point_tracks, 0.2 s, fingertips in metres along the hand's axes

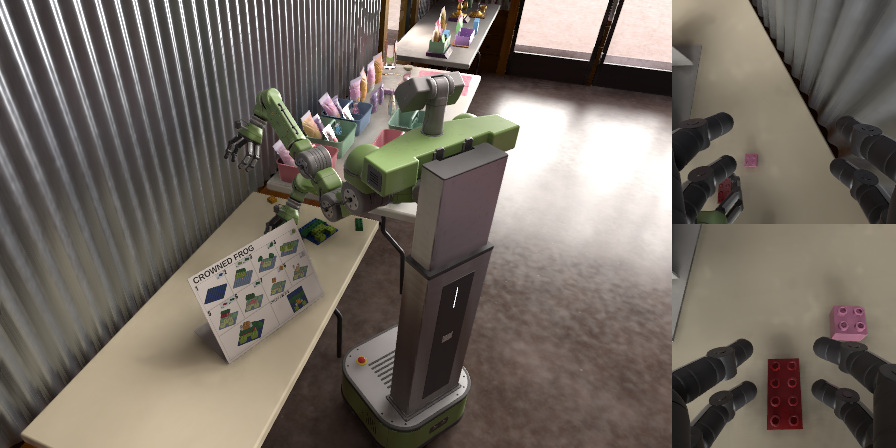R -237 67 1945, -44 89 9, -74 -41 54, 44, tips 18 -30 147, 18 30 147, -18 30 147, -18 -30 147. L -363 -229 1821, -48 87 11, -68 -45 58, 75, tips 18 46 146, 18 -45 147, -18 -46 146, -18 45 146. Base. Camera 1279, 1 -80 -60
0: (287.9, 212.7, 1.934)
1: (280.1, 243.6, 1.928)
2: (269.3, 236.6, 1.962)
3 thumb: (0.018, -0.030, 0.147)
4 index: (0.018, 0.030, 0.147)
5 middle: (-0.018, 0.030, 0.147)
6 ring: (-0.018, -0.030, 0.147)
10: (251.4, 131.8, 1.808)
11: (229.2, 156.1, 1.849)
12: (243.7, 165.8, 1.793)
13 thumb: (0.018, 0.046, 0.146)
14 index: (0.018, -0.045, 0.147)
15 middle: (-0.018, -0.046, 0.146)
16 ring: (-0.018, 0.045, 0.146)
base: (0.000, 0.000, 0.000)

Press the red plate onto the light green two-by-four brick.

0: (288.2, 215.8, 1.942)
1: (280.4, 246.5, 1.936)
2: (269.6, 239.4, 1.970)
5 middle: (-0.018, 0.029, 0.146)
6 ring: (-0.018, -0.030, 0.146)
10: (251.4, 131.8, 1.808)
11: (229.1, 156.1, 1.849)
12: (243.8, 165.8, 1.793)
14 index: (0.018, -0.046, 0.147)
16 ring: (-0.018, 0.046, 0.146)
